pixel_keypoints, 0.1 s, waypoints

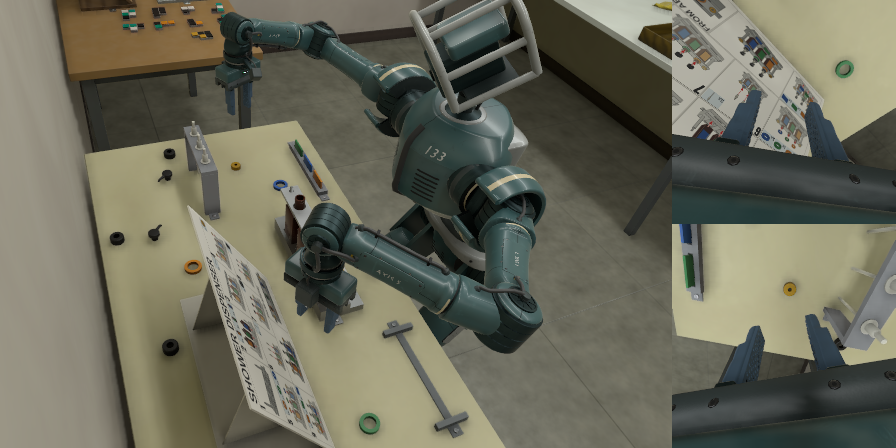R -251 -306 1424, -10 72 69, -64 48 -59, 44. L -34 157 938, -9 72 69, 81 46 -36, 47. Base. Camera 995, 9 -72 -69

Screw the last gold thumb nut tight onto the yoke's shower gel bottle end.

R400278515407330516394348513 L484567500 B500500500
